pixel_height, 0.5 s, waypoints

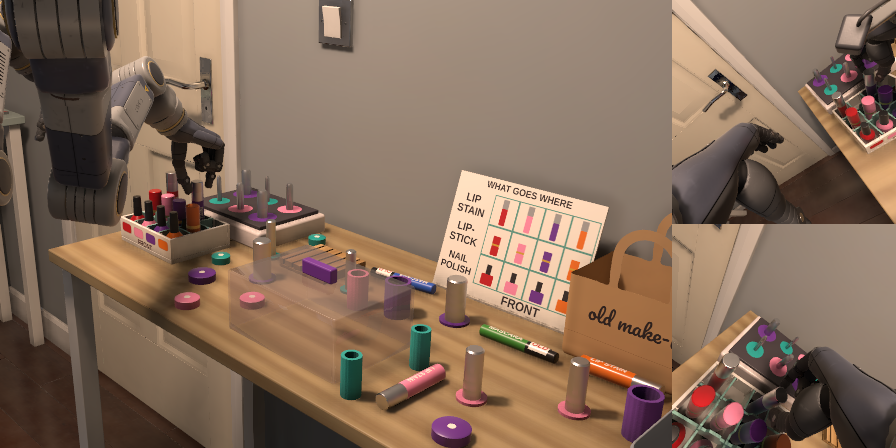R -244 425 1419, 2 100 4, 69 -5 72, 16, tips 15 25 124, 15 69 126, 6 44 69, -10 41 61, -21 40 56. L -493 347 1492, 0 100 0, -70 0 -72, 96, tips 15 12 123, 21 -106 124, 4 -106 125, -13 -107 122, -28 -104 102. Base. Camera 539, 1 33 94, 100 -2 0

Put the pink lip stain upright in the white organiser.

R207167156495516501501t500499500i500499499m500500503r500500503l500500503 L069129192
